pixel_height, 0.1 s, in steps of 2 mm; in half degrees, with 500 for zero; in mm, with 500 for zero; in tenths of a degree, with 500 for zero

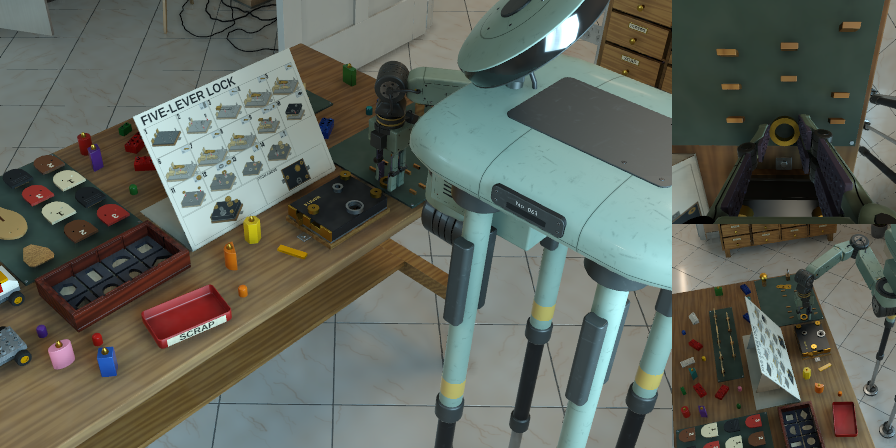R 117 1133 1586, 0 100 0, 70 0 -71, 35. Base. Camera 1960, 0 63 78, 100 0 0

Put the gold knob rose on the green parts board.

R387177412500500500485 B500500500
